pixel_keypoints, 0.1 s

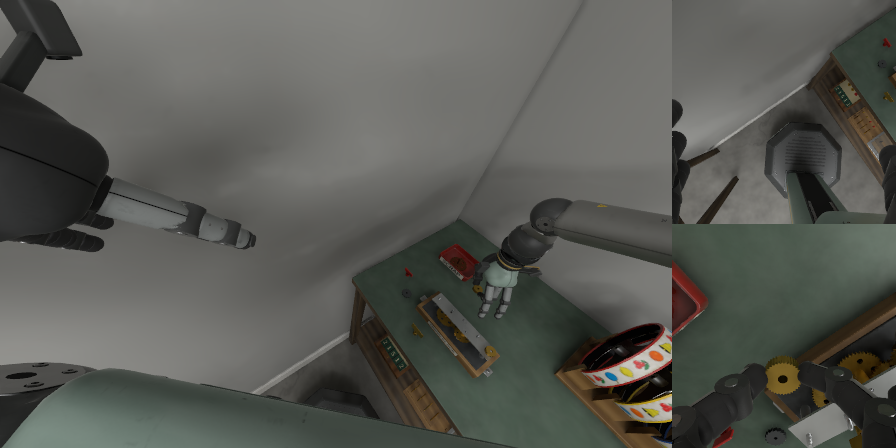R 432 193 674, -1 67 74, -6 74 -67, 18, tips 0 -20 144, 23 79 144, 0 16 146, -23 80 144. L -163 4 211, 6 30 95, 99 11 -10, 126, tips 0 76 145, 23 -74 147, 0 -74 147, -23 -74 147. Base. Camera 752, 0 -67 -74

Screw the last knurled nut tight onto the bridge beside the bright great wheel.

R655562489631589482637598498t500511496i500499500m500482493r500498501 L124387501400518500260492501 B500500500
